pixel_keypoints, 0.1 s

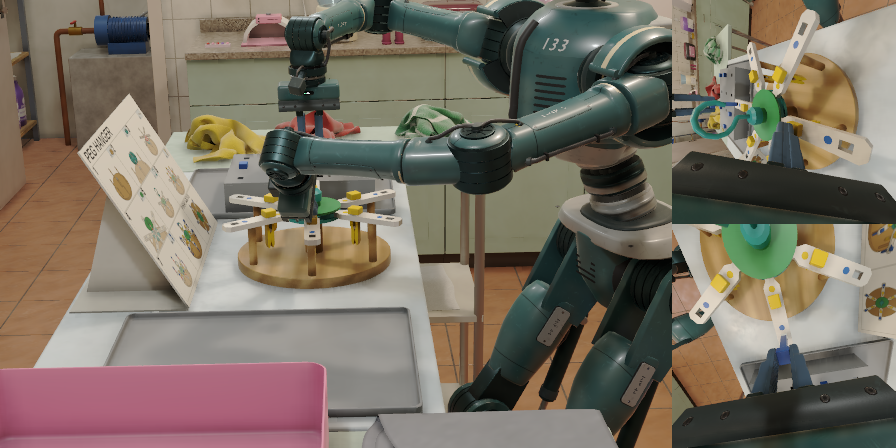R -46 -142 2067, 4 94 33, -100 4 -1, 17. L -42 -27 1856, 18 37 91, -10 93 -36, 0. Base. Camera 697, -3 -95 -32

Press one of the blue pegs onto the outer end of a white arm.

R471294502479389501468390502 L458430500473485500474464500 B500500500
